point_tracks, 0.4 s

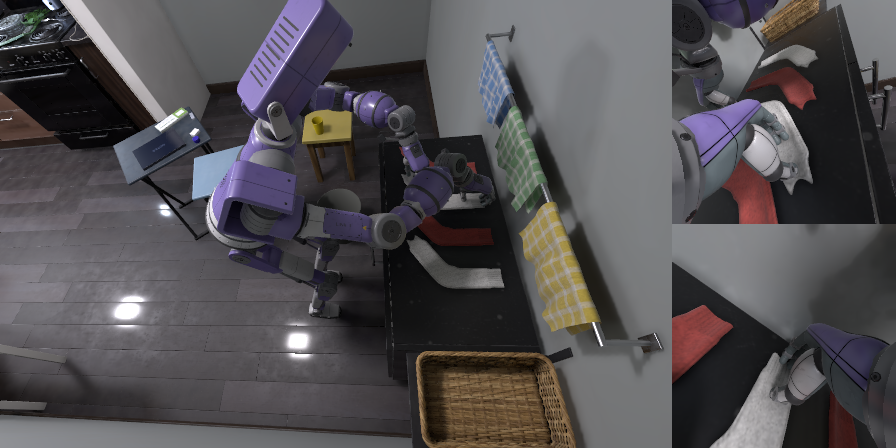R 464 -88 1074, 15 52 84, 99 -5 -15, 40, tips 15 19 125, 21 75 126, 4 74 126, -12 75 122. L 282 -166 1155, 15 52 84, -48 -71 52, 40, tips 15 -20 124, 21 -74 126, 4 -75 125, -12 -75 122. Base. Camera 1750, -15 -52 -84
0: (480.5, 174.0, 0.973)
1: (462.9, 197.4, 1.079)
2: (481.6, 196.4, 1.070)
3: (0.015, 0.019, 0.125)
4: (0.021, 0.075, 0.126)
5: (0.004, 0.074, 0.126)
6: (-0.012, 0.075, 0.122)
10: (414.6, 154.4, 1.054)
11: (407.5, 172.3, 1.171)
12: (417.5, 182.7, 1.140)
13: (0.015, -0.020, 0.124)
14: (0.021, -0.074, 0.126)
15: (0.004, -0.075, 0.125)
16: (-0.012, -0.075, 0.122)
base: (0.000, 0.000, 0.000)

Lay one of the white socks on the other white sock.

0: (480.2, 174.6, 0.976)
1: (462.7, 198.0, 1.081)
2: (481.4, 196.9, 1.072)
10: (414.5, 155.1, 1.057)
11: (407.4, 172.9, 1.173)
12: (417.4, 183.3, 1.142)
